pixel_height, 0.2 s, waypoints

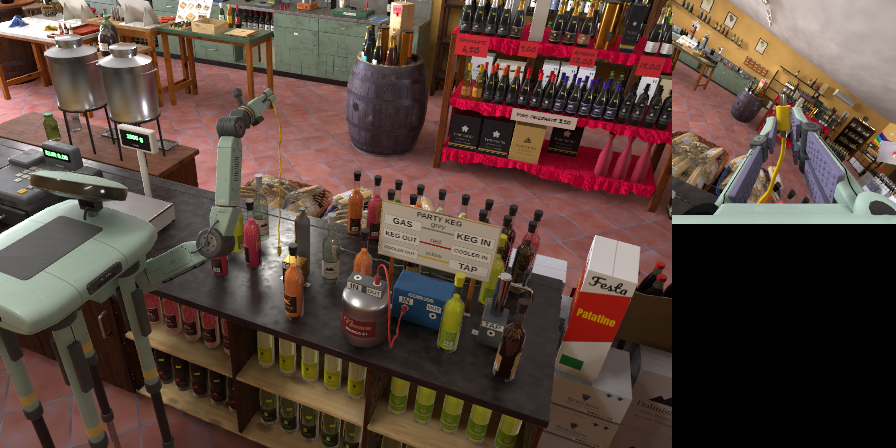R -218 615 1762, 35 -8 93, 77 -55 -34, 16. Base. Camera 1306, 2 54 84, 100 -3 0

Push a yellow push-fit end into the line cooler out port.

R265094700502501499484 B500500500
